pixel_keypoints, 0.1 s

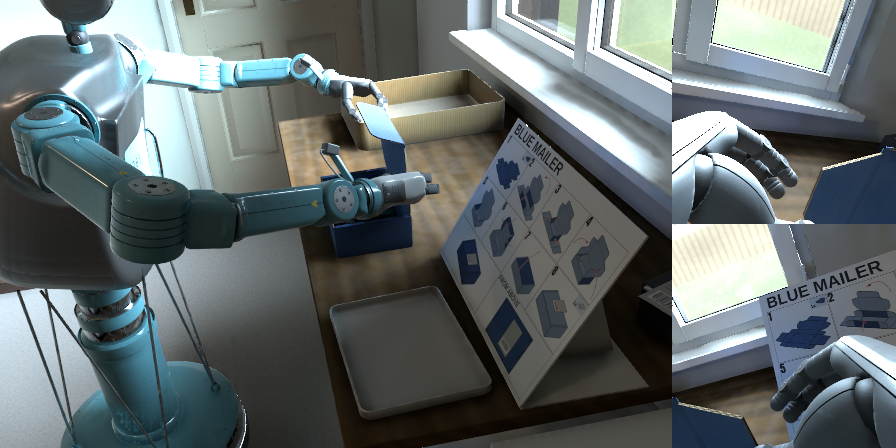R 127 -69 1131, 19 -7 98, 98 -9 -20, 32, tips 15 24 125, 21 70 126, 4 70 125. L 76 -256 1482, 26 84 -48, -96 27 -6, 32, tips 15 -23 124, 21 -70 125, 4 -70 125. Base. Camera 1457, -10 -86 -50

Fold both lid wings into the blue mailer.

R575450497561447497593444498t500500500i500500500m500500500 L518281504526336497549327504t500500500i500500500 B500500500
